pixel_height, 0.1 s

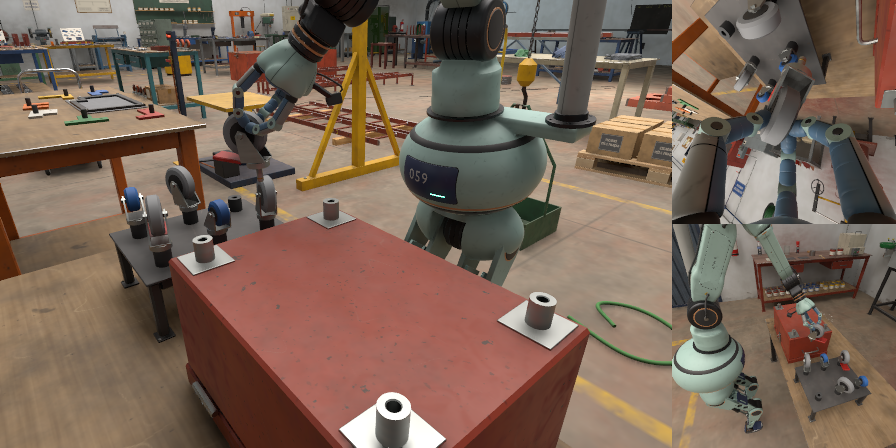R -143 145 717, -63 76 16, -27 -2 -96, 15, tips 0 -24 146, 6 9 141, -6 10 141. Base. Camera 523, 0 42 91, 100 1 0

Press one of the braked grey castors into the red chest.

R266124383500490500496t500535478i491476487m507475488
